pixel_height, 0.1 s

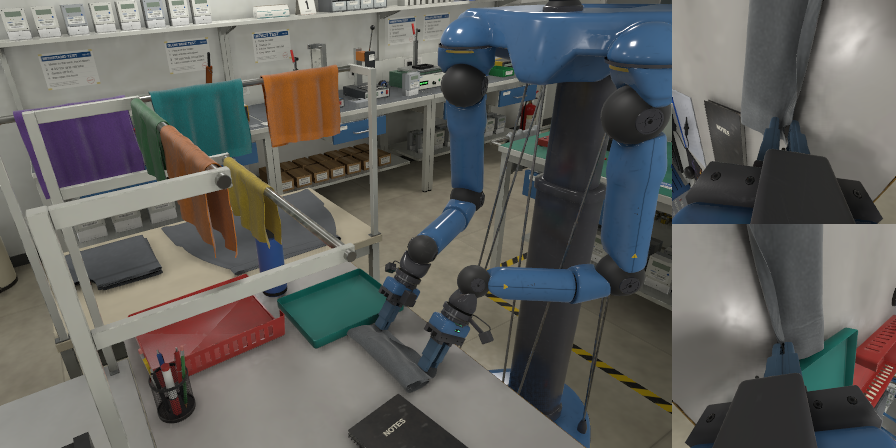R 82 813 1029, -49 82 -29, -70 -57 -42, 4. L 174 813 872, -49 82 -29, 70 57 42, 15. Base. Camera 834, -2 45 89, 100 5 0

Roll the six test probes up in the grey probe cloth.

R382322022500500500511 L428363022500500500503
